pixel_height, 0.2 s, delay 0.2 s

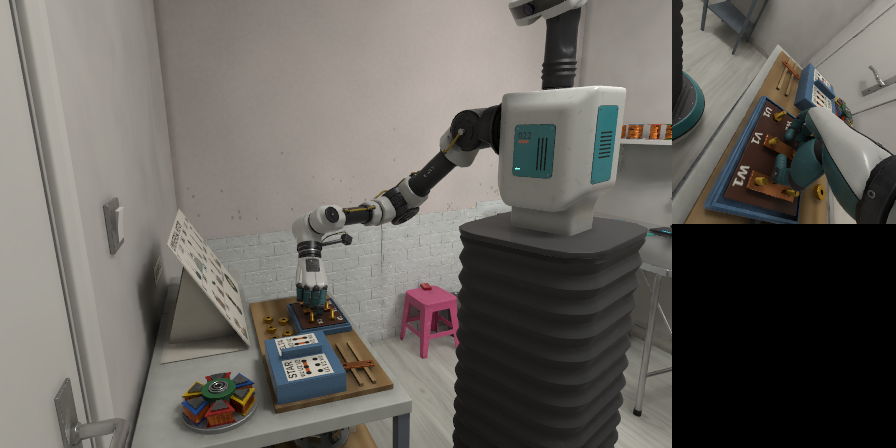R -61 457 986, -8 100 -2, 19 0 -98, 13, tips 17 27 107, 17 67 108, 6 43 70, -10 41 60, -22 41 54. Base. Camera 493, -1 23 97, 100 3 0

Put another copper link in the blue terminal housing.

R316309044500500500499t500501500i500500500m500500504r501498504l501498505 B500500500
